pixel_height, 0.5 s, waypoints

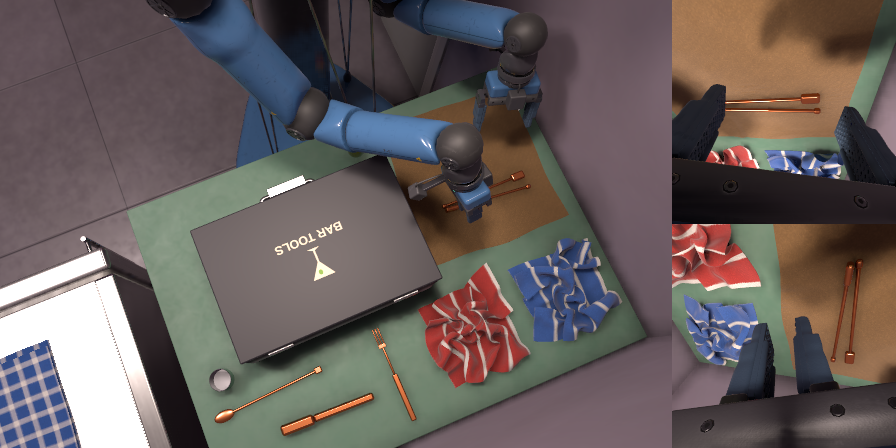R 260 1168 298, 26 94 -24, -40 33 86, 21. L 347 1220 501, 4 94 -35, 100 0 10, 94. Base. Camera 1339, 0 97 22, 100 0 0

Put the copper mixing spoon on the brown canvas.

R386272174492505511503 L501120119 B500500500
